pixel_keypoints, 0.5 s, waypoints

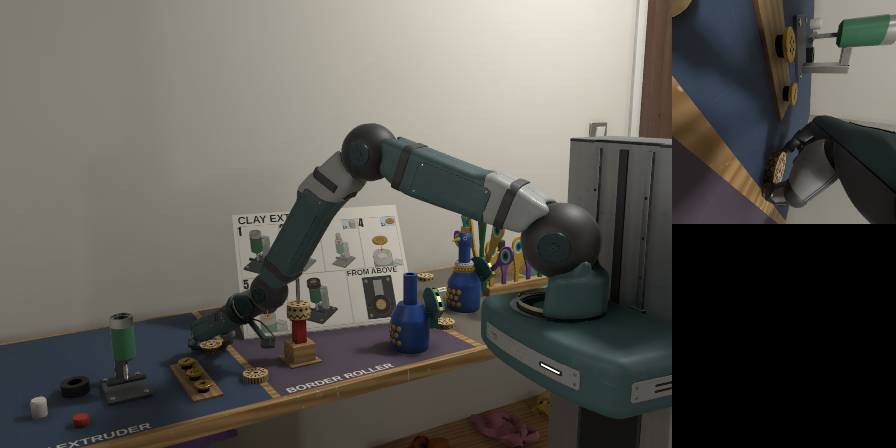R -274 264 1368, -17 54 82, -97 7 -25, 27, tips 15 17 124, 15 74 125, 6 44 72. Base. Camera 1328, -2 -98 -19

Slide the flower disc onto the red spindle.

R377621483383656483368659486t501514498i501486498m500500494 B500500500
